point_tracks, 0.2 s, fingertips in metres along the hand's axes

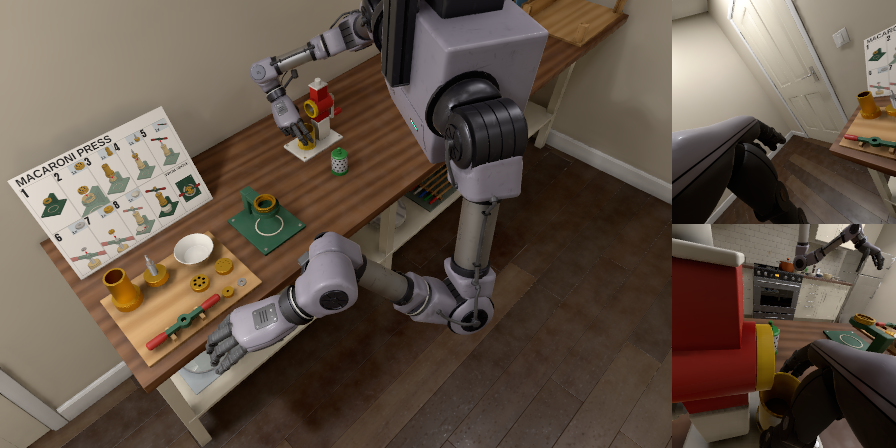R -100 -297 1562, 43 52 74, 24 73 -64, 71, tips 14 3 125, 24 90 126, 5 90 125, -12 42 61, -27 38 56. L -158 208 852, -26 63 73, 93 -4 37, 96, tips 15 12 123, 26 -105 124, 5 -106 125, -16 -106 122, -40 -102 103. Base. Camera 1854, -3 -66 -75
0: (285.8, 106.2, 1.473)
1: (301.6, 123.5, 1.591)
2: (307.2, 140.4, 1.532)
3 thumb: (0.014, 0.003, 0.125)
4 index: (0.024, 0.090, 0.126)
5 middle: (0.005, 0.090, 0.125)
6 ring: (-0.012, 0.042, 0.061)
7 little: (-0.027, 0.038, 0.056)
10: (255.5, 305.5, 0.764)
11: (277.7, 335.7, 0.873)
12: (212.6, 344.0, 0.831)
13 thumb: (0.015, 0.012, 0.123)
14 index: (0.026, -0.105, 0.124)
15 middle: (0.005, -0.106, 0.125)
16 ring: (-0.016, -0.106, 0.122)
17 little: (-0.040, -0.102, 0.103)
base: (0.000, 0.000, 0.000)

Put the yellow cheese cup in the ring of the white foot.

0: (285.7, 106.2, 1.473)
1: (301.6, 123.4, 1.591)
2: (307.2, 140.5, 1.532)
3 thumb: (0.015, 0.002, 0.125)
4 index: (0.025, 0.090, 0.126)
5 middle: (0.005, 0.091, 0.125)
6 ring: (-0.012, 0.041, 0.066)
7 little: (-0.027, 0.038, 0.059)
10: (255.5, 305.4, 0.764)
11: (277.8, 335.7, 0.873)
12: (212.7, 344.0, 0.830)
